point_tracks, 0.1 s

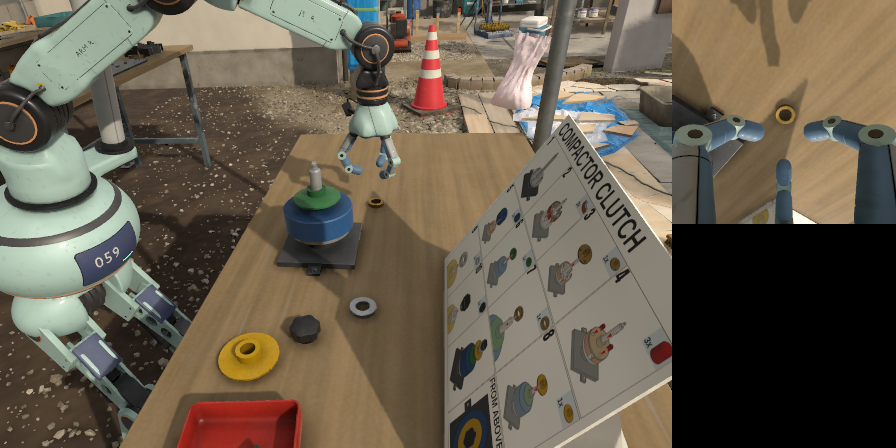R 79 -107 932, 7 85 52, 100 -8 0, 47, tips 0 -32 132, 27 16 132, -28 16 133. Base. Camera 480, -6 -85 -52
0: (371.9, 115.5, 0.870)
1: (357.0, 172.9, 0.932)
2: (389.3, 170.4, 0.933)
3: (0.000, -0.032, 0.132)
4: (0.027, 0.016, 0.132)
5: (-0.028, 0.016, 0.133)
base: (0.000, 0.000, 0.000)

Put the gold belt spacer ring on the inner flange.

0: (371.9, 123.9, 0.878)
1: (357.3, 180.3, 0.941)
2: (389.2, 177.7, 0.941)
4: (0.027, 0.016, 0.133)
